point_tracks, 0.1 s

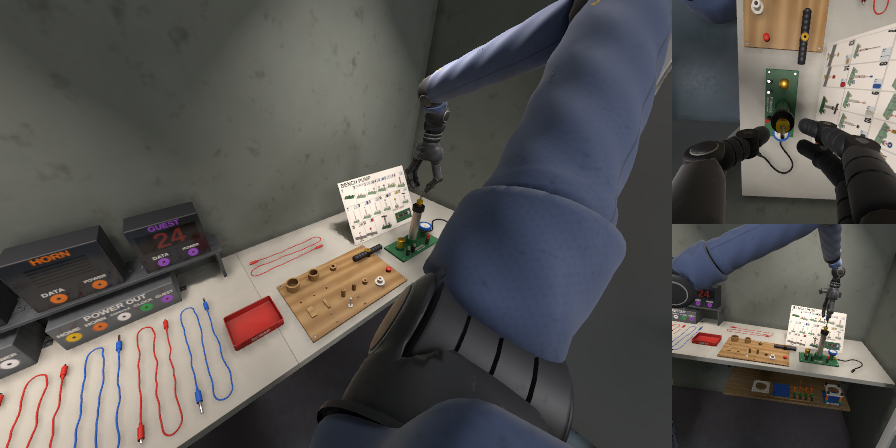R 344 -155 965, 0 83 56, -59 -45 67, 36, tips 0 -30 176, 15 28 178, -15 28 178. Base. Head -57 33. Camera 701, 0 -83 -55
0: (426.7, 155.3, 0.898)
1: (426.2, 187.1, 0.947)
2: (414.7, 182.4, 0.984)
3: (0.000, -0.030, 0.176)
4: (0.015, 0.028, 0.178)
5: (-0.015, 0.028, 0.178)
base: (0.000, 0.000, 0.000)
head: (-1.001, 0.579)

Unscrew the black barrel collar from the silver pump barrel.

0: (429.5, 155.0, 0.901)
1: (428.9, 186.7, 0.950)
2: (417.4, 181.9, 0.987)
3: (0.000, -0.030, 0.177)
5: (-0.015, 0.029, 0.178)
